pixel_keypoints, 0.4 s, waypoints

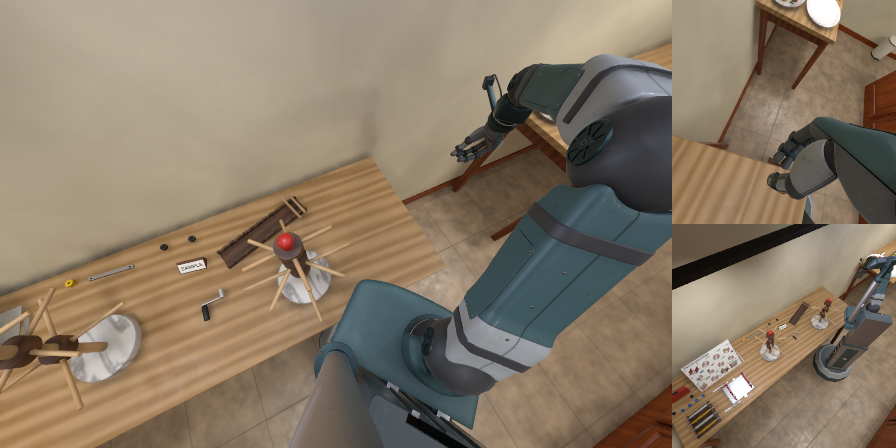R 365 -207 688, -58 31 76, 82 17 55, 16, tips 15 32 124, 23 62 125, 7 63 125. Base. Camera 1737, 0 -43 -90

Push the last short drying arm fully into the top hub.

R598378623564413602569415596t500501500i500500500m500499500
